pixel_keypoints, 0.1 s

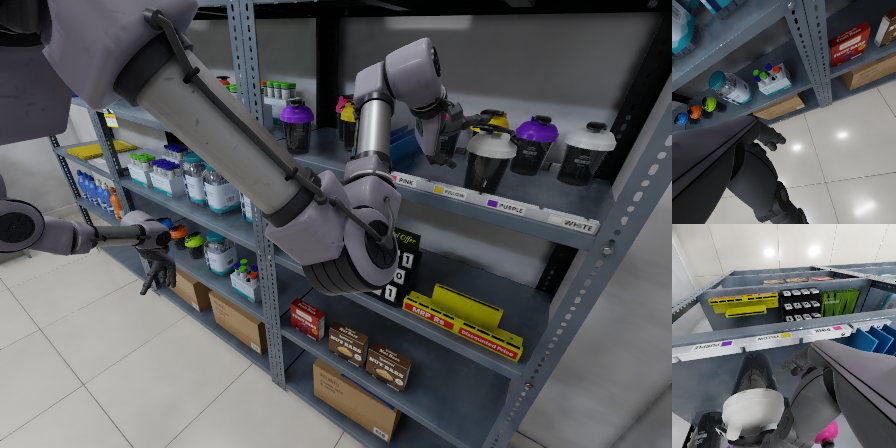R 268 -169 632, 91 0 42, -34 58 74, 96, tips 15 -11 123, 26 102 125, 5 105 125, -16 105 122, -40 101 104. L -559 199 960, -22 97 4, -15 0 -99, 96, tips 15 12 123, 26 -105 124, 5 -106 125, -16 -106 122, -40 -102 103. Base. Camera 1529, 3 -86 -50

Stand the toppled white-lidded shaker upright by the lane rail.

R577360535647346501609399521t500500500i500502499m500500500r500500500l500500501 L330537500 B500500500
